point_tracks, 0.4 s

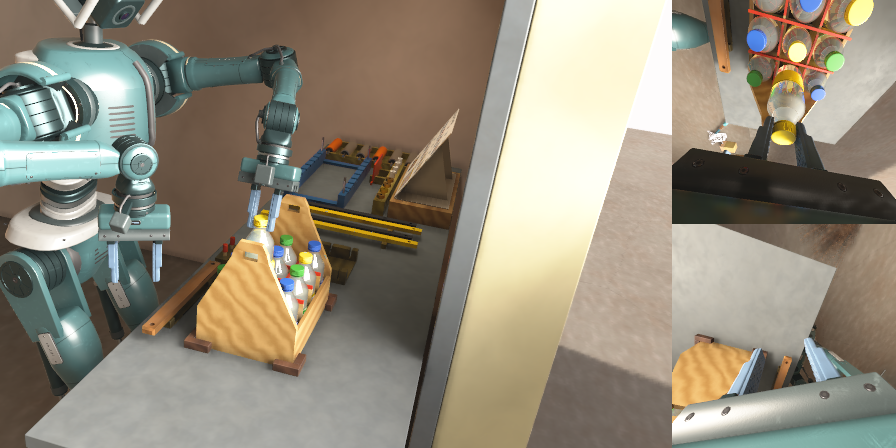R -343 85 1048, -12 91 40, -96 0 -29, 56. L -147 -1 1199, -19 98 7, 96 20 -18, 29. Base. Camera 1539, 12 -91 -40
0: (133.7, 208.2, 1.001)
1: (157.8, 272.0, 1.059)
2: (111.1, 273.2, 1.037)
10: (271.3, 162.0, 1.191)
11: (271.8, 224.9, 1.195)
12: (248.4, 219.9, 1.203)
base: (0.000, 0.000, 0.000)

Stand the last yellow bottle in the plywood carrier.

0: (133.6, 208.1, 1.001)
1: (157.7, 271.9, 1.059)
2: (111.1, 273.1, 1.037)
10: (269.6, 176.7, 1.198)
11: (268.7, 238.9, 1.203)
12: (248.2, 234.4, 1.210)
